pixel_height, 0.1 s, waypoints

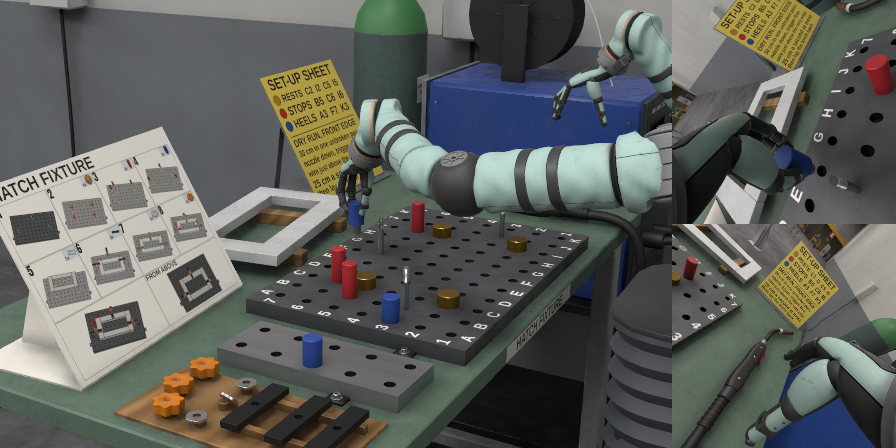R 487 435 1978, 0 100 0, -82 0 57, 81, tips 13 -10 103, 18 89 104, 3 90 105. L 37 544 1721, 1 100 -1, 52 -1 -85, 21, tips 13 -23 104, 18 -57 105, 3 -55 105. Base. Camera 623, 0 32 95, 100 0 0

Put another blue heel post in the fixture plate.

R579117189500500500500t500500500 L356221053501500501486t502484495i498513496m500505498 B500500500
